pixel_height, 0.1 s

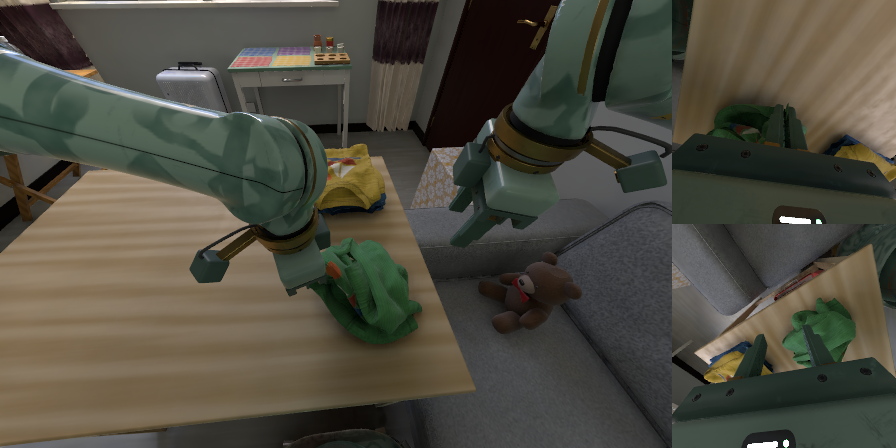R 175 236 212, -2 99 15, -24 14 -96, 51. L -54 314 172, 0 100 10, -39 -9 92, 4. Base. Head -6 49. Camera 410, 0 75 66, 100 0 0

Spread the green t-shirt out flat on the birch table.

R459220174 L295256135505503502496 B500500500
